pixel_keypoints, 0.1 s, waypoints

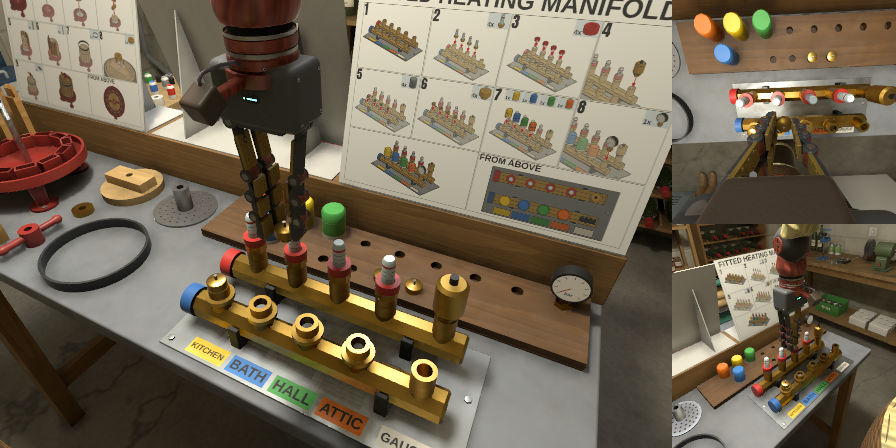R -60 -6 489, 2 79 61, 89 26 -38, 23. Base. Camera 1322, -2 -80 -60

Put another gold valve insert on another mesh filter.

R418378488421518483442529493 B500500500
